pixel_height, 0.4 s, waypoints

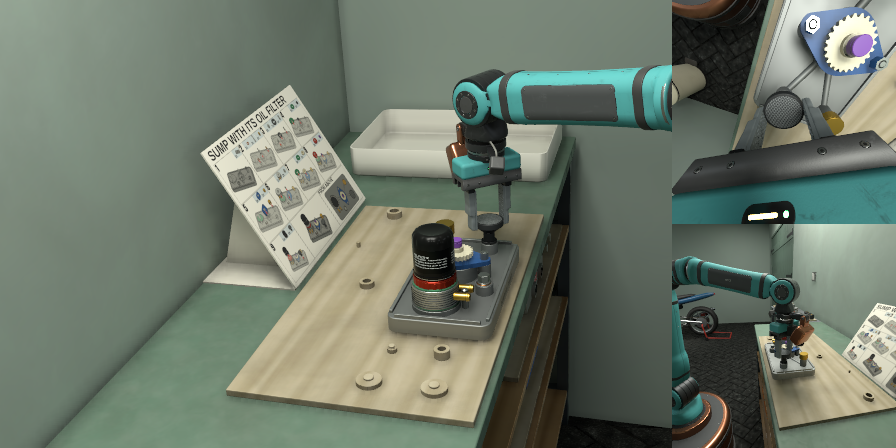R 207 682 1484, 0 100 -1, -96 0 -29, 50. Camera 788, -4 41 91, 100 10 0

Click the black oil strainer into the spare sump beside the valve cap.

R487224096500500500490
